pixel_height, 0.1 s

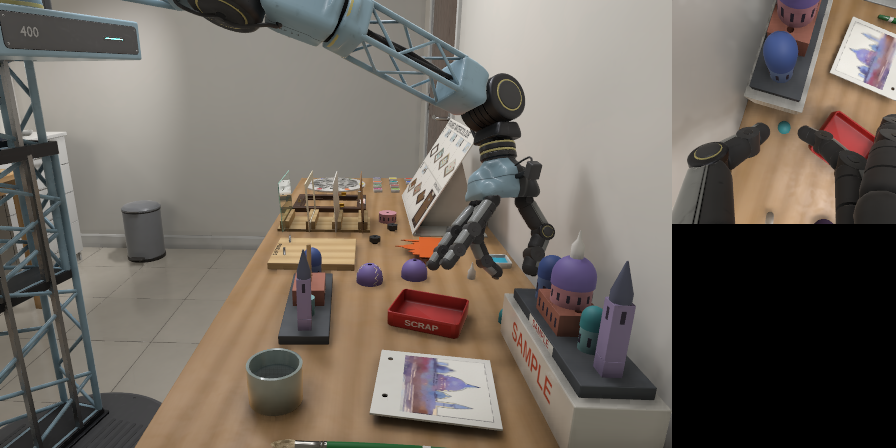R 290 305 754, 8 91 -41, -99 1 -17, 37, tips 0 -31 176, 30 123 158, 0 29 178, -30 125 157. Base. Camera 410, 0 30 96, 100 1 0

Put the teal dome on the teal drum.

R509280075500501500501t500500500i500501499m500500500r500500501
